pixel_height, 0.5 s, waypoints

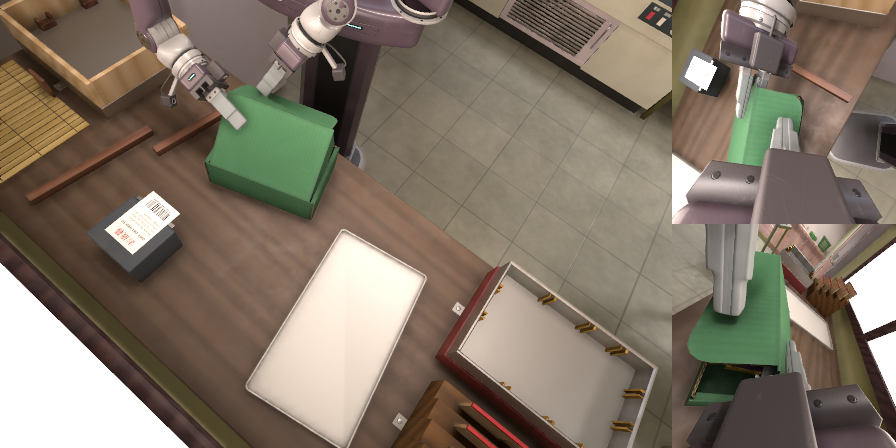R -111 646 516, 72 37 -59, -15 -75 -65, 10. L -63 619 586, -55 82 -15, 32 38 87, 0. Base. Camera 795, 12 90 42, 99 -13 0

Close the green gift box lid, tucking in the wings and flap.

R239120150501500500491 L261102154503499499500 B500500500
